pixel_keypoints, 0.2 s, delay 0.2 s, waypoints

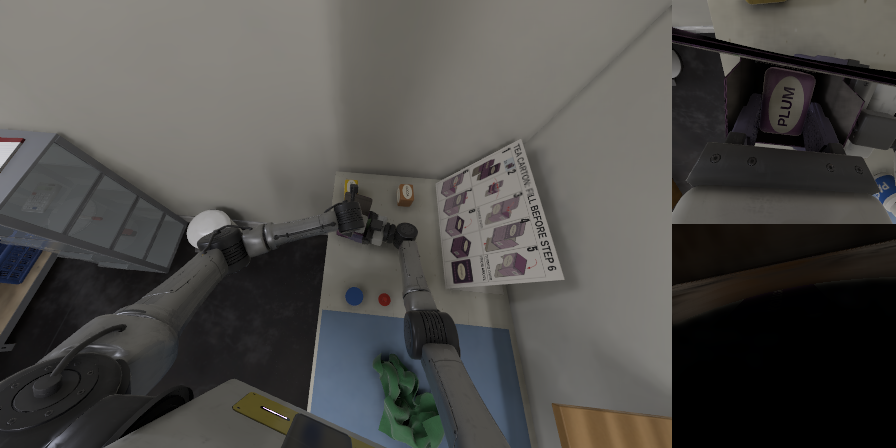R 70 2 800, -94 -24 23, -31 87 -38, 85. L 55 -2 774, 11 9 99, 95 28 -13, 52. Head 20 66. Camera 779, 0 -40 -92

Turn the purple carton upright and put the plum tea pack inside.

R552513502522484499514518505 L513494511526504509504494510
